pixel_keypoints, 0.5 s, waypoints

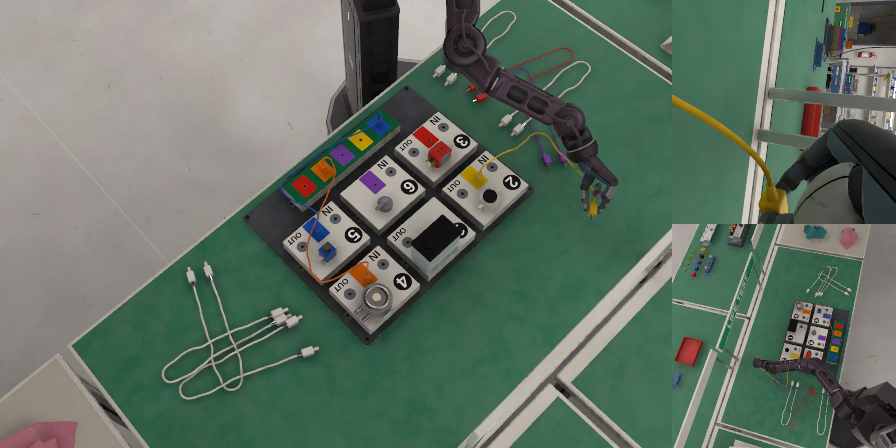R 554 -36 1535, -15 94 32, 97 21 -16, 4, tips 12 28 104, 13 51 105, 5 37 54, -8 34 48, -18 34 44. Base. Camera 1486, -5 -44 -90

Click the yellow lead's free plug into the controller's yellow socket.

R789341414767427421777431420t501513496i502489496m500501499r500500500l500501499 B500500500
